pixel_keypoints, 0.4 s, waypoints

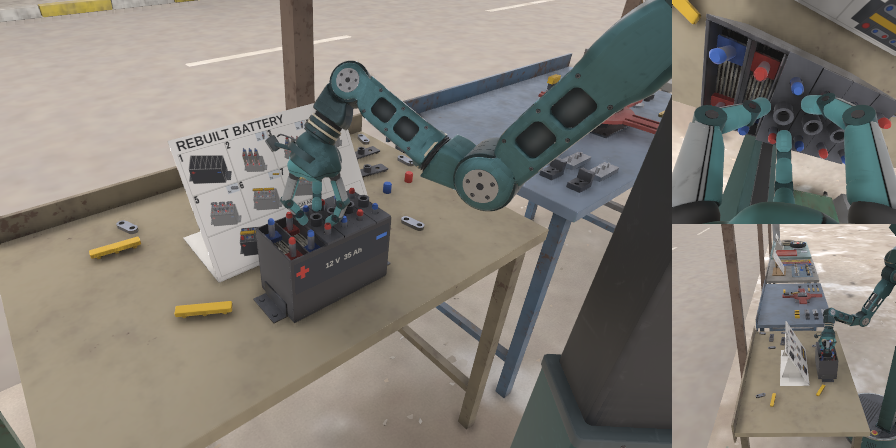R -37 -19 877, -1 81 58, 87 -27 40, 40, tips 0 -25 152, 26 15 152, -26 15 153. Base. Camera 664, 1 -82 -57

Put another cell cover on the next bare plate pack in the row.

R507360496491452502517445493t500501500i497498501m503498500 B500500500
